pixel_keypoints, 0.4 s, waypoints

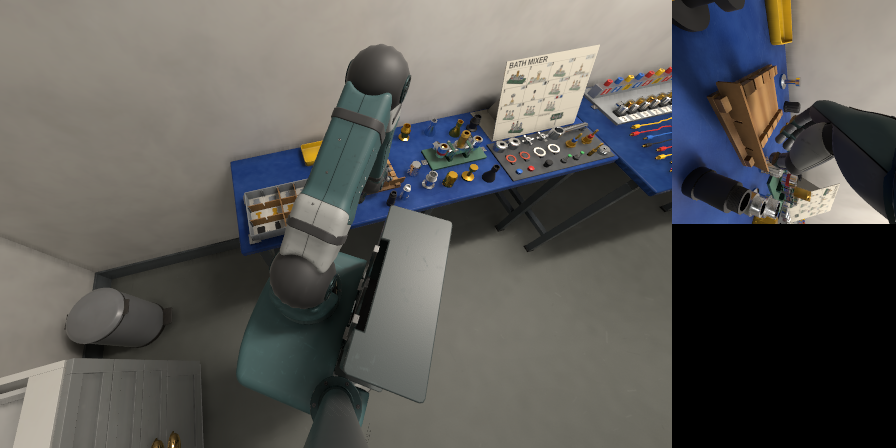R 191 -179 969, 66 16 74, -29 -85 45, 16, tips 15 34 124, 21 65 125, 4 65 125. Base. Head -71 62. Camera 856, 0 -47 -88

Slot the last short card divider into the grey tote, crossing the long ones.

R533413507553433509550425504t500500500i500501500m500500500 E501500
